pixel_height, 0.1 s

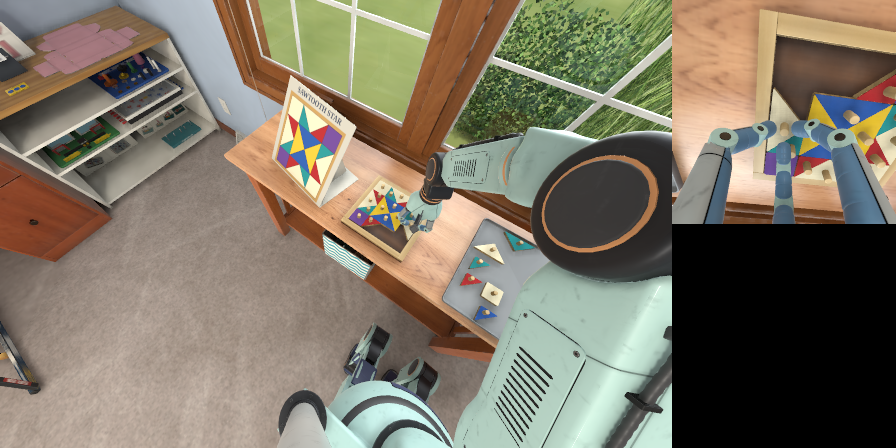R 245 637 319, 0 100 -1, -51 1 86, 21, tips 0 -19 146, 16 9 146, -16 9 146. Base. Camera 689, 0 90 44, 100 0 0

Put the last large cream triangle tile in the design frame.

R416219071500501500501t500500500i500500500m500500500
